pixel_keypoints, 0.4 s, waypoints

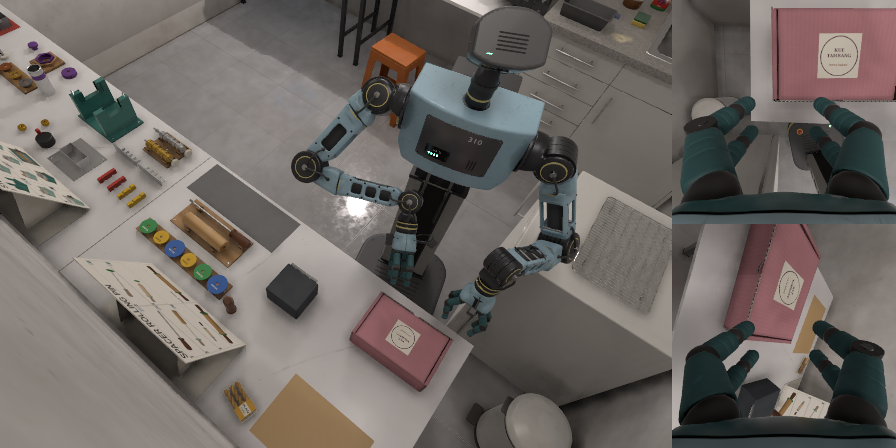R 178 153 1191, -13 98 16, -3 16 -99, 59, tips 19 -38 131, 19 38 131, -19 38 131, -19 -38 131. L 339 260 1136, -27 73 63, -80 -53 27, 60, tips 19 38 131, 19 -38 131, -19 -38 131, -19 38 131. Base. Camera 1253, 7 -54 -84

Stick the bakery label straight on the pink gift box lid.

done
